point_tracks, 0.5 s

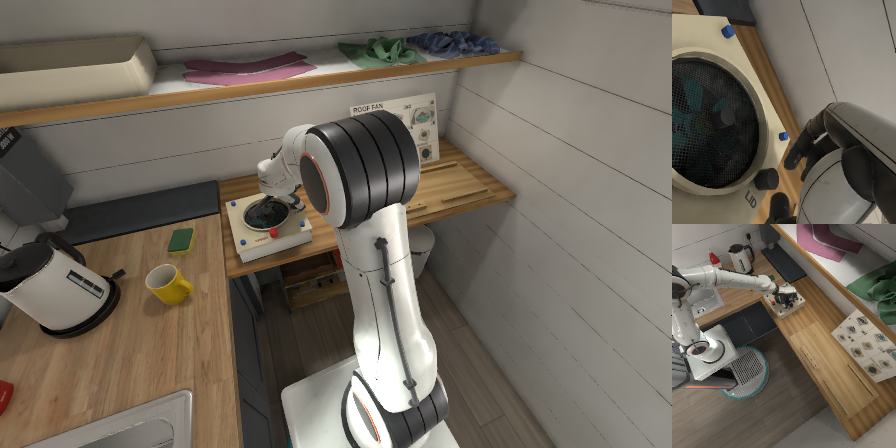R -138 -85 933, 36 40 84, -53 -66 54, 19, tips 24 38 154, 24 94 156, 9 63 97, -14 59 86, -31 56 80. Camera 725, 0 -69 -73
0: (277.2, 180.5, 0.832)
1: (298.2, 202.2, 0.922)
2: (293.2, 195.4, 0.944)
3: (0.024, 0.038, 0.154)
4: (0.024, 0.094, 0.156)
5: (0.009, 0.063, 0.097)
6: (-0.014, 0.059, 0.086)
7: (-0.031, 0.056, 0.080)

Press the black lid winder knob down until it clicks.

0: (278.0, 182.5, 0.826)
1: (299.9, 205.4, 0.911)
2: (295.2, 198.9, 0.934)
3: (0.024, 0.038, 0.155)
5: (0.009, 0.062, 0.105)
6: (-0.014, 0.058, 0.093)
7: (-0.030, 0.056, 0.085)
